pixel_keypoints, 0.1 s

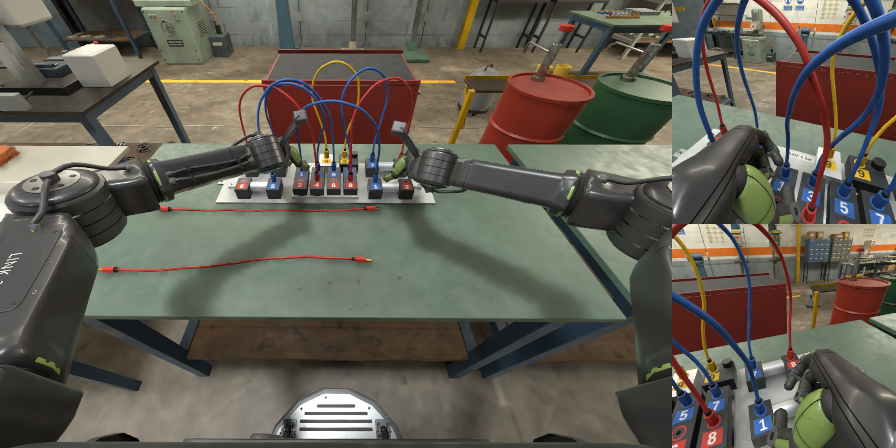R 148 -144 682, -47 21 86, 58 -66 48, 14, tips 17 27 107, 17 67 108, 6 44 74, -10 40 65, -22 40 58. L -96 -180 714, 49 21 85, 57 66 -49, 14, tips 17 -27 107, 17 -67 108, 7 -44 74, -10 -40 66, -22 -39 59. Base. Head 0 49. Camera 527, 0 -66 -75

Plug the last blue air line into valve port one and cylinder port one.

R601391435560428444565416446t500500500i500500499m500500500r500500500l501500501 L429378429464415438458405439t500501501i500501500m500500500r500500500l500500500 B500500500
